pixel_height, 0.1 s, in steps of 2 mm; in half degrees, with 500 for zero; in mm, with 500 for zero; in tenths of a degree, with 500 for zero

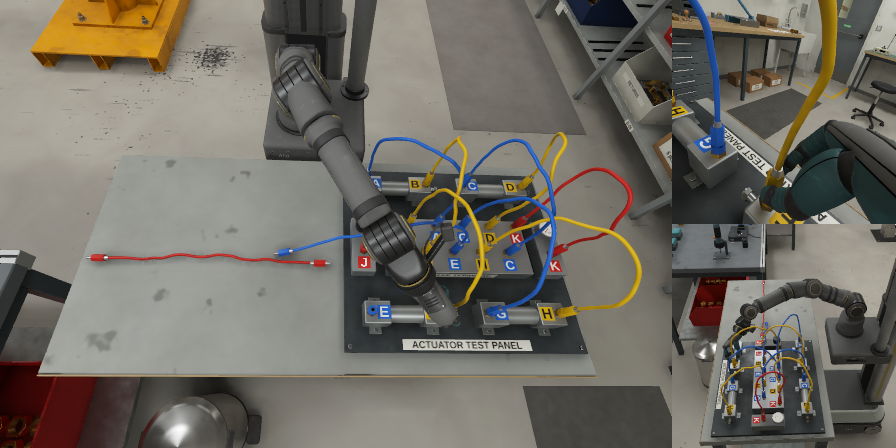R 237 569 116, 51 85 15, 30 -1 -95, 5, tips 14 28 104, 13 53 105, 6 38 52. Base. Camera 1482, 5 89 44, 100 -5 0

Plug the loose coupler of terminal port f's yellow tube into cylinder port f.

R448308462500500504502t500499500i500501500m500500500 B500500500
